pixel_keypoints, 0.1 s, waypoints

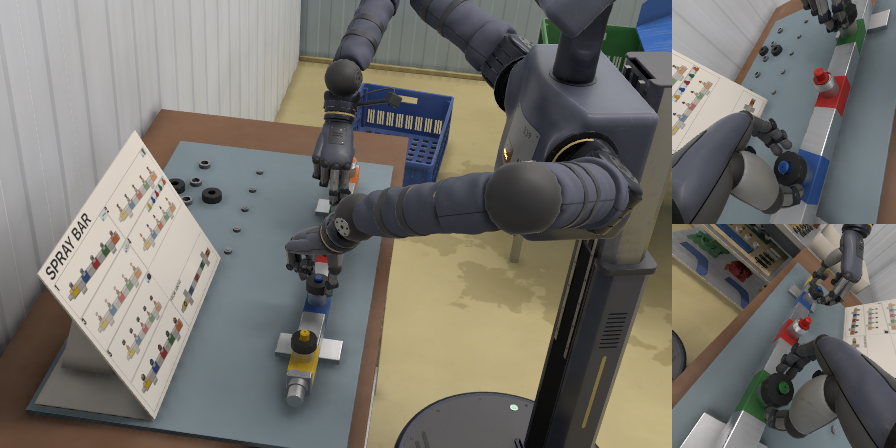R 8 -63 1767, -6 82 58, -10 57 -82, 43, tips 15 18 124, 23 76 126, 6 75 126, -10 40 66, -21 38 59. L -31 95 1536, -5 82 57, 63 47 -62, 44, tips 15 -17 125, 24 -75 125, 6 -75 125, -10 -40 66, -21 -39 59. Camera 1063, 5 -82 -57

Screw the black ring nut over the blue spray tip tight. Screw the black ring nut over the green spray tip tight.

R507372500502439499503463501t500500500i501499500m500500500r500500500l501500499 L484496500493593503469570498t501500500i501501500m500501500r500500499l500500500
